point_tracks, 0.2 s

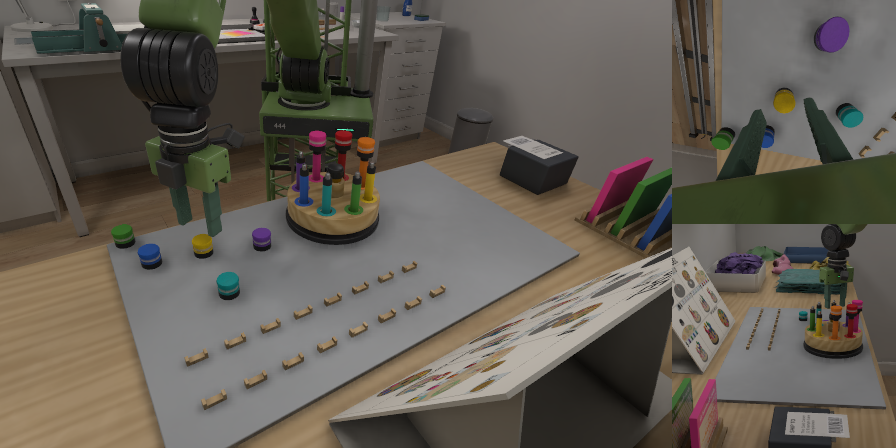R -217 3 640, -5 82 57, 89 30 -34, 50. Base. Camera 442, 6 -82 -57
0: (187.2, 156.3, 0.571)
1: (182.3, 218.7, 0.652)
2: (216.5, 231.8, 0.627)
base: (0.000, 0.000, 0.000)

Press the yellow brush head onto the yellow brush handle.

0: (188.5, 161.8, 0.575)
1: (182.8, 223.0, 0.655)
2: (217.1, 236.3, 0.632)
